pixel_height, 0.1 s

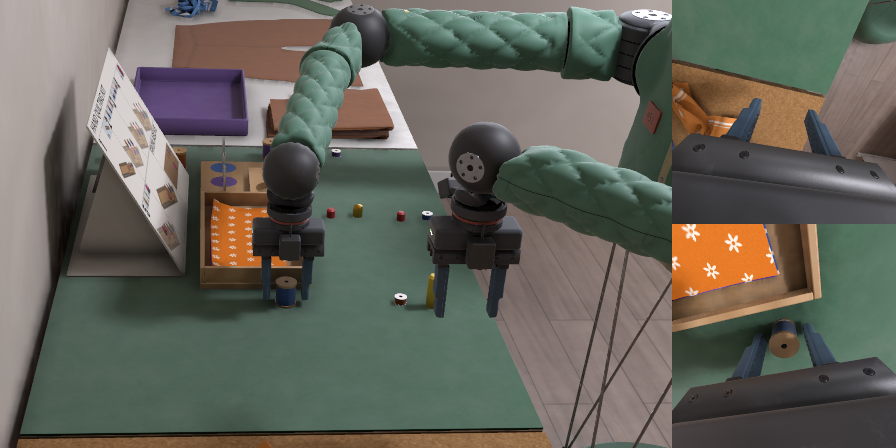R -29 868 1573, 0 100 0, 99 0 11, 50. L 211 709 1270, 0 100 0, 99 0 11, 59. Camera 891, 3 43 90, 100 -6 0

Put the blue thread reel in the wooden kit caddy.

R285290023499500500460 L465305182
